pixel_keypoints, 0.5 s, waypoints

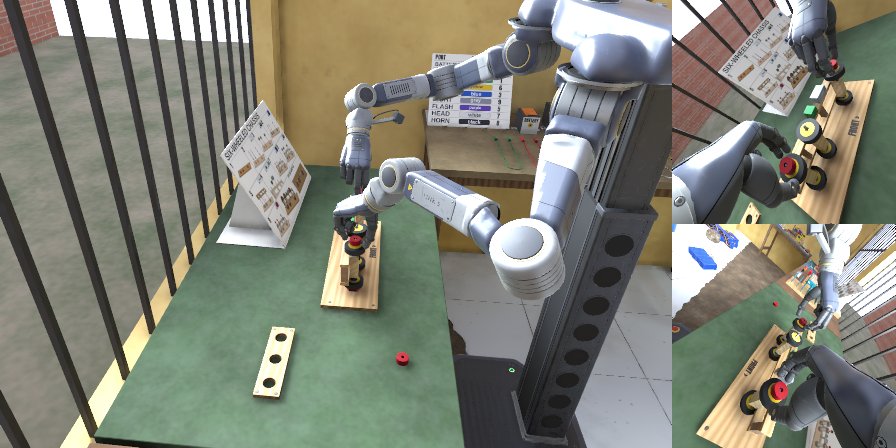R 66 -91 1312, -2 86 51, -8 51 -86, 38, tips 15 20 125, 24 73 125, 6 73 125, -10 40 66, -22 39 59. L 46 31 1120, -3 84 55, 73 40 -56, 39, tips 15 -20 124, 24 -73 125, 6 -74 125, -10 -40 65, -22 -39 59. Base. Camera 776, 1 -85 -53

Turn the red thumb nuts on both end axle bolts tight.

R525384499516444491532452509t500501500i500500500m500500500r500500500l500500500 L522449502532517521505521478t500500500m500500500r500500500l501499499 B500500500
